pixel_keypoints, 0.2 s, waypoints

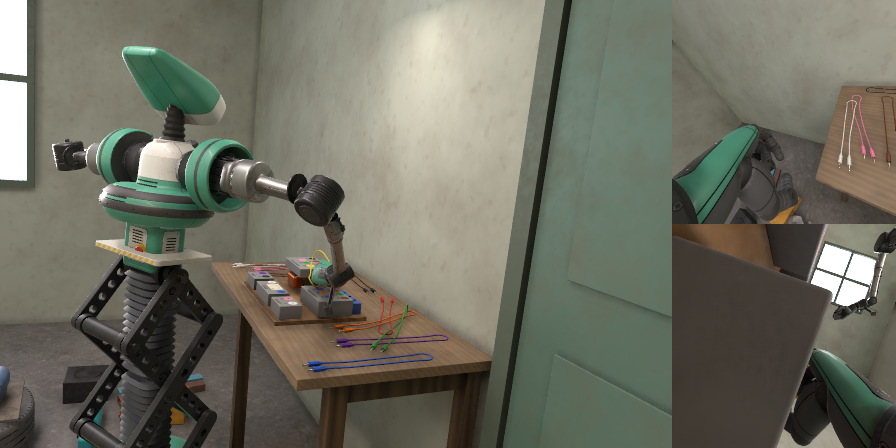R -13 189 1746, 36 25 90, -89 -19 42, 2, tips 13 35 105, 19 58 109, 7 45 63, -10 43 55, -22 42 50. L -532 -121 2088, 19 98 5, -36 12 -93, 10, tips 18 -29 106, 18 -64 108, 6 -43 74, -10 -40 66, -21 -39 60. Base. Camera 545, 9 -98 -16

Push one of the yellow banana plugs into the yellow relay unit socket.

R480576500499588499491583502t501495501i499506499m500499503r500500501l500500501 L356406500359452498366452503t500500500i500500500m500500500r500500499l500500500 B500500500
